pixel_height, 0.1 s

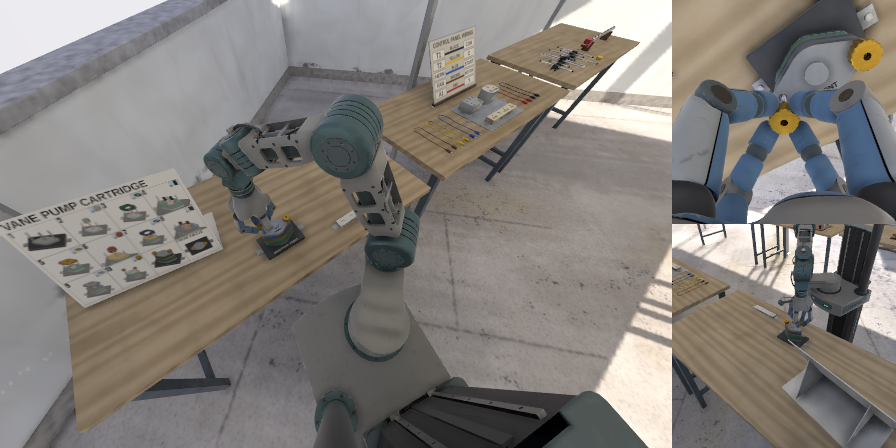R -236 583 391, 0 100 0, 75 0 -66, 21, tips 0 -20 157, 20 0 157, 0 20 157, -20 0 158. Base. Camera 718, 0 83 56, 100 0 0

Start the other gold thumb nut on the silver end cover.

R260225130500493500485t500511495i481502490m500480490r519502490
